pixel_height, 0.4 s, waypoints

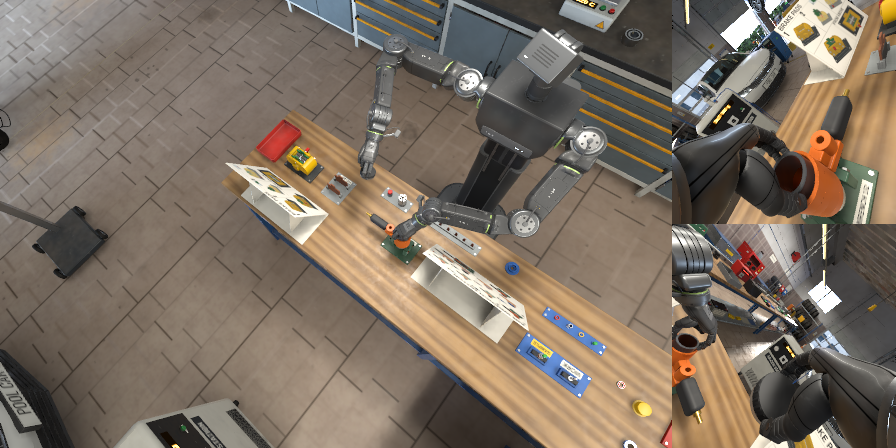R -16 1186 663, -22 94 -27, -27 -32 -91, 53, tips 13 8 104, 20 73 105, 6 73 105, -9 36 47, -18 35 43. L 114 1375 472, 0 100 -1, 94 0 34, 47, tips 12 -9 105, 20 -69 106, 5 -68 106, -9 -36 47, -18 -35 42. Base. Camera 1548, -11 93 35, 99 12 0

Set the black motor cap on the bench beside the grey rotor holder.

R367169362500500500485t501520497i499490499m500492499r500500500l500500500 L403231189500500500509t500506500i500494500m500493500r500501504l501502503 B500500500
